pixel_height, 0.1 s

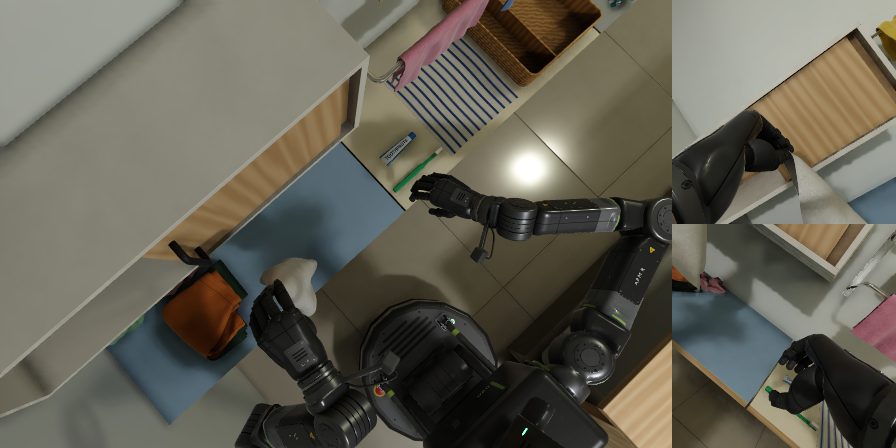R 211 1025 174, -34 94 7, -78 -32 54, 43, tips 15 18 125, 21 75 126, 4 76 126, -13 77 122, -28 79 109. L -93 718 -20, -41 66 63, 39 75 -53, 0, tips 13 -47 124, 21 -52 126, 2 -46 125, -13 -47 121, -27 -49 109. Base. Camera 1179, 0 99 12, 100 0 0

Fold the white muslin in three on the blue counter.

R420206160494502510499t500500500i500501500m500500500r500500500l500500500 L272291459499492497501t506472485i498521490m502508495r500500500l500500500 B500500500
